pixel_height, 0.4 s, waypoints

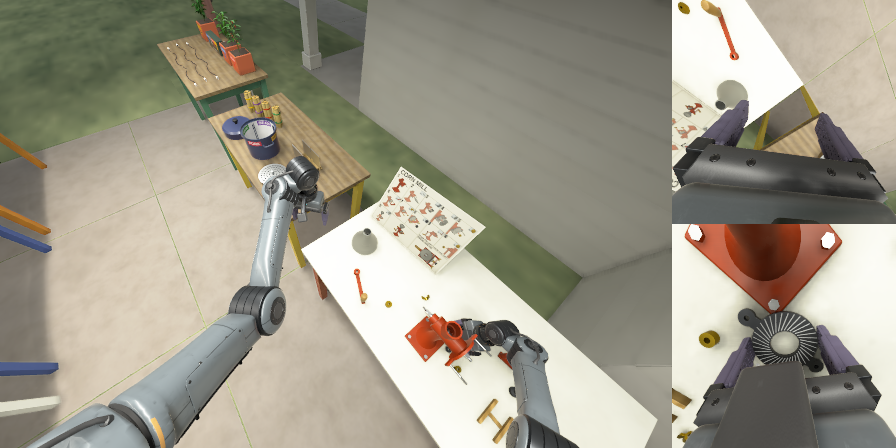R 474 975 84, -21 98 1, 3 -1 100, 89. L -87 636 422, 0 100 0, -98 0 22, 94. Base. Camera 990, 0 85 53, 100 0 0

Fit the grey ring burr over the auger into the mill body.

R457336017502500500490 L309216355 B500500500
